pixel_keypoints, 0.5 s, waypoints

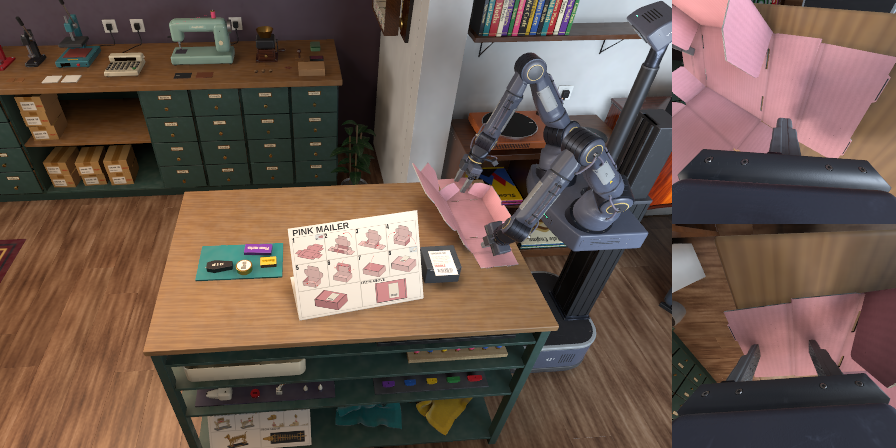R 535 -171 2074, -32 74 59, 13 65 -75, 70. L 543 75 1756, -16 26 95, 22 95 -22, 0. Base. Camera 1249, 1 -75 -66

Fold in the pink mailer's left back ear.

R635409503619434503626452503 L641529497625543497622535496 B500500501
